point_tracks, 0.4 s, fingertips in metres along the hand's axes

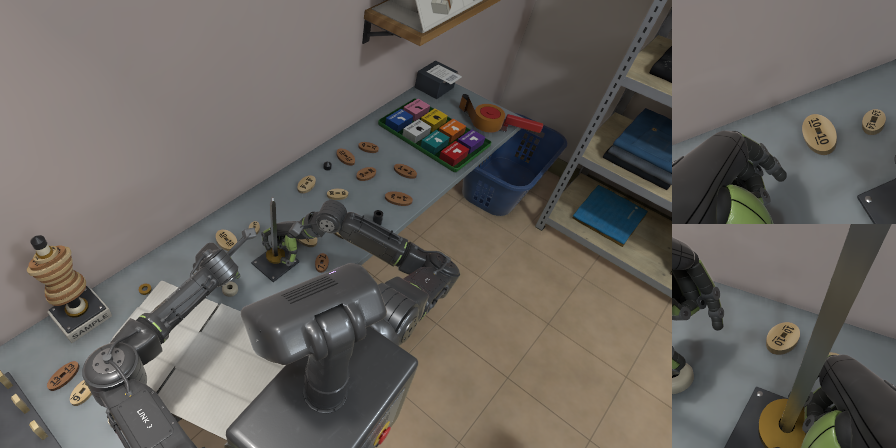R -164 90 1375, -34 82 45, -73 -54 42, 27, tips 16 19 107, 16 78 108, 6 45 63, -10 43 56, -22 42 50. L -280 110 1313, 20 42 88, 73 54 -42, 36, tips 15 -11 124, 15 -82 126, 7 -43 74, -10 -40 66, -21 -39 60. Base. Camera 1123, 6 -67 -74
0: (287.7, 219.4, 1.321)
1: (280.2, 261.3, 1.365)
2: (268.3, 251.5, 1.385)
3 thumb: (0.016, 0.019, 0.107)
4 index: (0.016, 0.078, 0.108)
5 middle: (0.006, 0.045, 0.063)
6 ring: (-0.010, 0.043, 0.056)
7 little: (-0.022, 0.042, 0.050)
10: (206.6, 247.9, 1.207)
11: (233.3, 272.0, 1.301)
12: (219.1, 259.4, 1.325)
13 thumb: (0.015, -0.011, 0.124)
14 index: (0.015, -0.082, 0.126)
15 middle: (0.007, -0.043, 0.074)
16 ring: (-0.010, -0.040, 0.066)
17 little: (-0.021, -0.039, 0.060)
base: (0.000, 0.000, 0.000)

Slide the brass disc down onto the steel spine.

0: (288.1, 222.7, 1.328)
1: (278.9, 262.7, 1.376)
2: (270.9, 256.1, 1.389)
3 thumb: (0.017, 0.029, 0.105)
4 index: (0.018, 0.064, 0.104)
6 ring: (-0.010, 0.043, 0.055)
10: (206.7, 248.0, 1.206)
11: (233.3, 272.0, 1.301)
12: (219.2, 259.5, 1.324)
13 thumb: (0.015, -0.011, 0.125)
16 ring: (-0.010, -0.041, 0.066)
